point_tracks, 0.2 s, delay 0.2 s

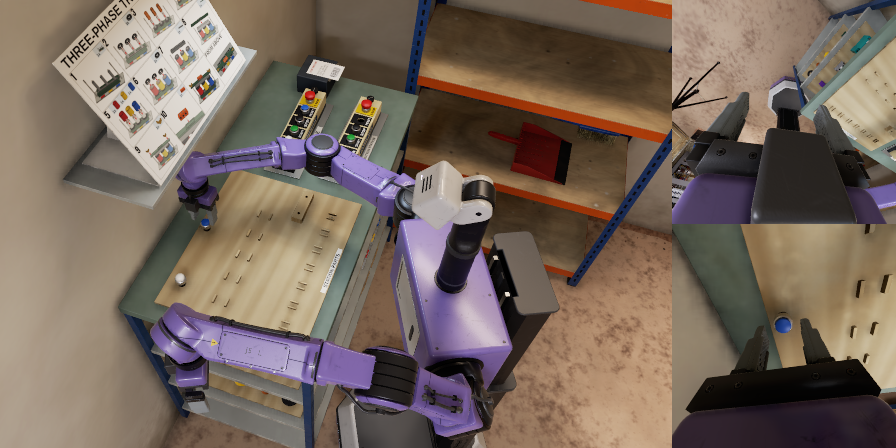R -369 -21 1650, -2 59 81, 94 28 -18, 46. L -253 295 1111, -3 59 81, -11 -80 58, 94. Base. Camera 1397, 3 -59 -81
0: (195.7, 188.2, 1.554)
1: (192.6, 212.3, 1.656)
2: (213.9, 218.8, 1.644)
10: (189.9, 353.3, 1.014)
11: (201.4, 351.4, 1.144)
12: (200.3, 409.5, 1.077)
base: (0.000, 0.000, 0.000)

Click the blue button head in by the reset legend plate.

0: (195.3, 188.6, 1.556)
1: (192.0, 212.7, 1.659)
2: (213.3, 219.1, 1.647)
10: (190.4, 353.1, 1.014)
11: (201.9, 351.2, 1.144)
12: (200.7, 409.3, 1.077)
